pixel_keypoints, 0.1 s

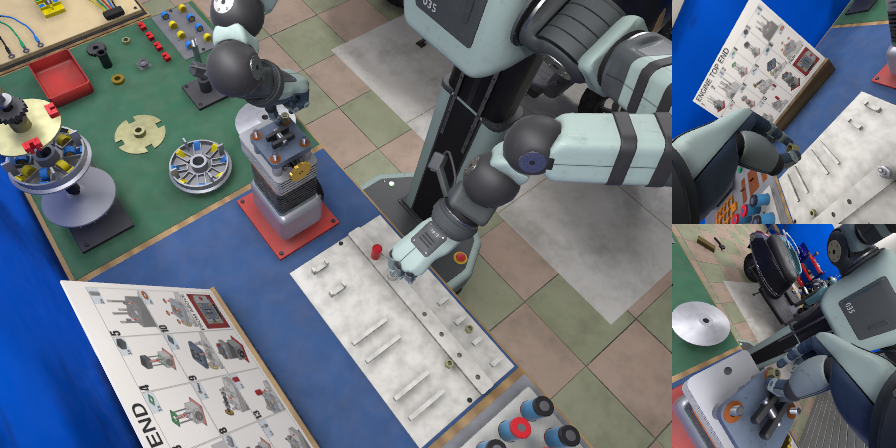R -85 -186 806, -3 48 88, 62 -68 40, 10, tips 13 23 105, 13 56 106, 5 36 62, -8 34 56. L 105 68 732, -4 48 87, 81 -49 31, 3, tips 13 -29 104, 13 -50 105, 5 -38 52, -8 -36 47. Base. Camera 880, 4 -48 -88

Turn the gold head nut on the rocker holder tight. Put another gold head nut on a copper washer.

R444252500444342501454328499t500502500i500498500m500500500r500500500 L581510500571560499562569501t501490497i501509497m500500500r500500500 B500500500
